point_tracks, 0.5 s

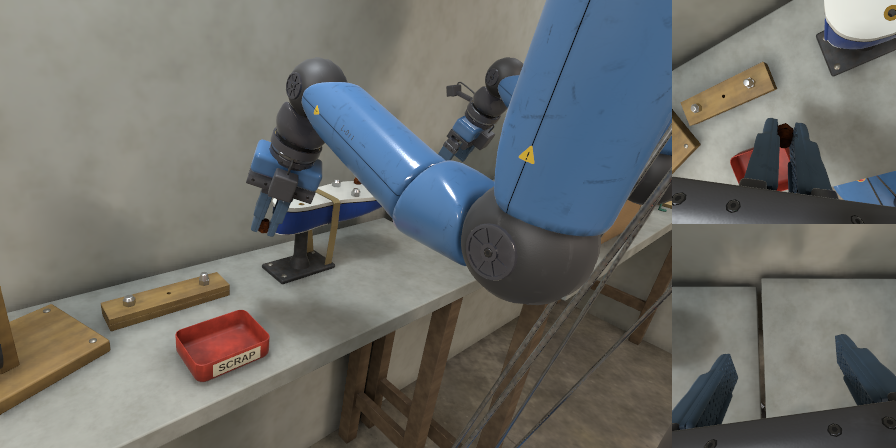R 262 -144 992, -29 61 74, 69 -40 60, 94. L -108 -2 659, -38 74 55, 92 30 24, 15. Camera 431, 10 -91 -40
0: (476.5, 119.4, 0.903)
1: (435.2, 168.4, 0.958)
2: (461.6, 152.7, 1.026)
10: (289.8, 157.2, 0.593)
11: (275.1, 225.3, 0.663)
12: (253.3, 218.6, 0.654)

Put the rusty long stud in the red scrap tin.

0: (476.6, 119.4, 0.902)
1: (435.3, 168.4, 0.957)
2: (461.7, 152.7, 1.025)
10: (271.6, 216.4, 0.525)
11: (238.9, 267.5, 0.604)
12: (225.3, 264.8, 0.593)
